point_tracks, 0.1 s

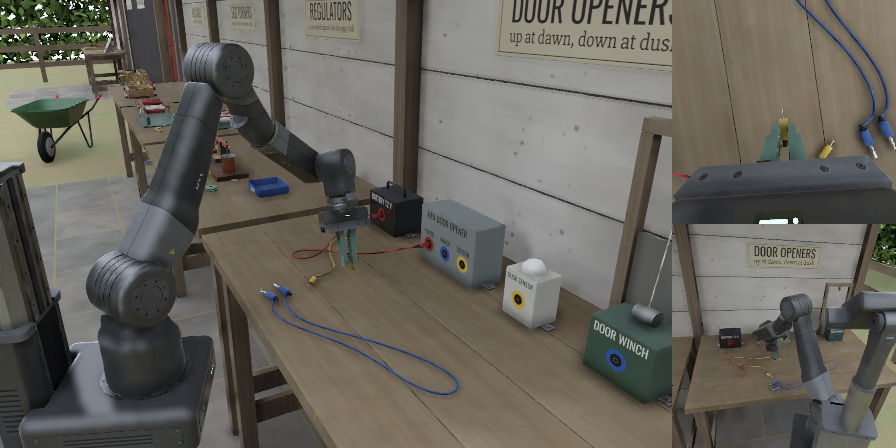R 31 85 1293, 13 99 9, -93 15 -34, 10. Base. Camera 630, -2 -93 -37
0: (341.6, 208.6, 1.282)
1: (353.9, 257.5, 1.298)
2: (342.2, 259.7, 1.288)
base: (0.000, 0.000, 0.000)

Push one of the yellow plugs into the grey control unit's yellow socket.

0: (343.5, 207.4, 1.267)
1: (356.1, 255.7, 1.291)
2: (349.6, 258.0, 1.280)
